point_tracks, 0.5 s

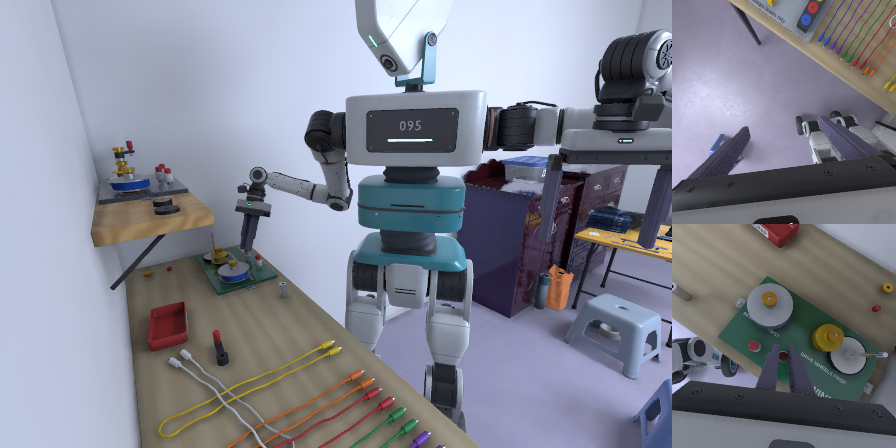R -324 81 1164, -18 98 -4, -86 -14 48, 16. L 417 19 524, 3 95 32, -96 -6 27, 128. Base. Camera 515, -3 -95 -32
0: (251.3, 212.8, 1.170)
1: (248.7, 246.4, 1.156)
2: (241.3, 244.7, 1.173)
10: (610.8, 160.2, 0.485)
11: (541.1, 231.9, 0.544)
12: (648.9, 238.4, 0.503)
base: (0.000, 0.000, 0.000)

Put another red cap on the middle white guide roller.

0: (251.4, 215.1, 1.172)
1: (248.0, 248.5, 1.160)
2: (242.1, 247.1, 1.174)
